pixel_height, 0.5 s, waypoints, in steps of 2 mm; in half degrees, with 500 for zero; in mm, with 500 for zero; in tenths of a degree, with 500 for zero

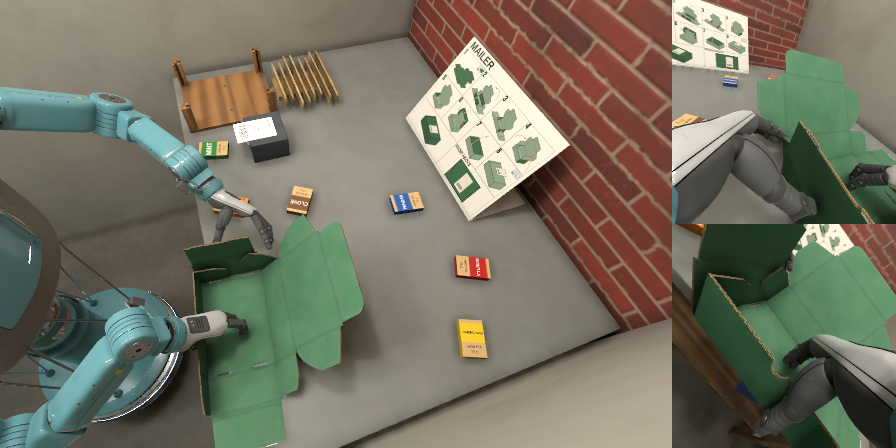R -228 817 173, -2 100 -9, 90 6 43, 90, tips 15 -4 125, 21 100 125, 4 101 125. L -181 748 363, 9 59 -81, -97 -13 -20, 96, tips 16 8 123, 21 -106 124, 4 -106 126. Base. Camera 1617, 4 87 50, 100 -5 0

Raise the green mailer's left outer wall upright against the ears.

R216337395498500505496t501502501i500500500m500495502 L252253415479481520500t501499501i500500500m500500500 B500500500
